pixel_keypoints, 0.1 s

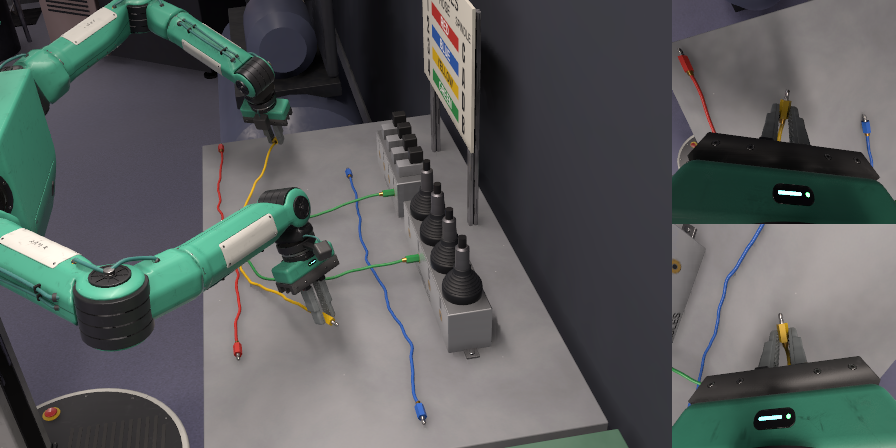R -22 161 1472, 32 89 32, -69 45 -57, 14. L -149 -213 2044, 18 59 79, 95 12 -30, 15. Base. Camera 1035, -8 -83 -56

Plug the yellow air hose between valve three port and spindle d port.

R474543497502624497496634502 L436324489455376488447374488 B500500500
